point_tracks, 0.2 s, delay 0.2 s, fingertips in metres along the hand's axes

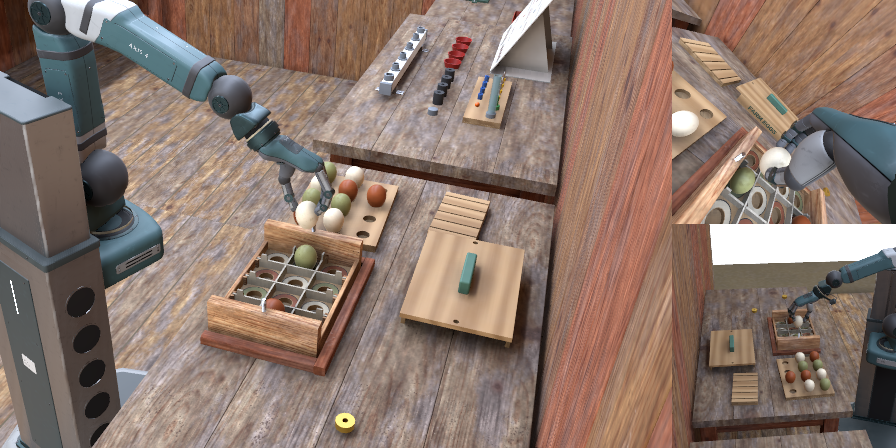R -53 -35 1364, 9 90 44, 95 5 -30, 32, tips 15 23 124, 21 69 125, 4 71 125. Base. Camera 858, 6 -84 -54
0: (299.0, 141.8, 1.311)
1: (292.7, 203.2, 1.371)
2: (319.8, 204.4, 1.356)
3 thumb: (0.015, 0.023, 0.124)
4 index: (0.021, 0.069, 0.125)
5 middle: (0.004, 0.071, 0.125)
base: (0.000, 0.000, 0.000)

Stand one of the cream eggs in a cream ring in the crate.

0: (263.5, 163.2, 1.239)
1: (260.8, 227.3, 1.297)
2: (278.8, 231.0, 1.279)
3 thumb: (0.016, 0.035, 0.122)
4 index: (0.021, 0.063, 0.124)
5 middle: (0.004, 0.066, 0.123)
